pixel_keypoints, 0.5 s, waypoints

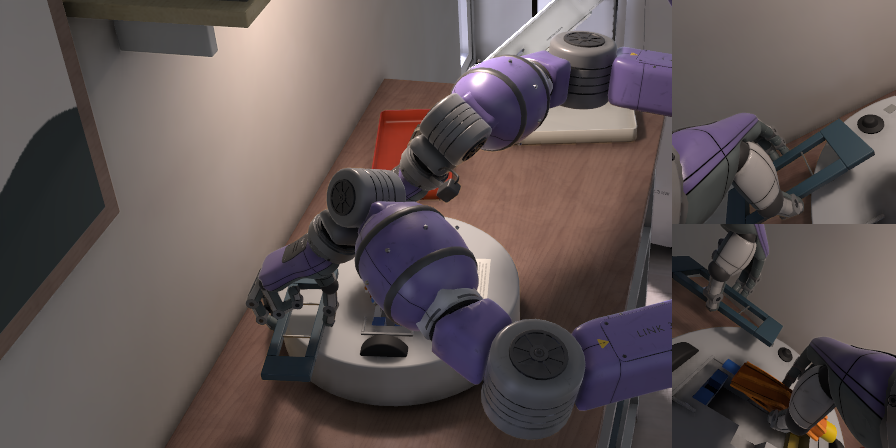R 67 43 1532, 11 79 60, -98 -2 21, 18, tips 15 24 124, 15 69 126, 6 45 63, -10 43 56. L -45 117 1420, 11 80 59, 98 1 -19, 54, tips 15 -12 125, 24 -81 125, 6 -81 125, -11 -43 56. Base. Camera 1064, -11 -80 -59

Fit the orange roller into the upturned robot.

R539445501555553501537552499t501515497i503485497m500500500r500499501 L451523500487635501442634499t504461490i498521496m500519495r500500500 B500500500
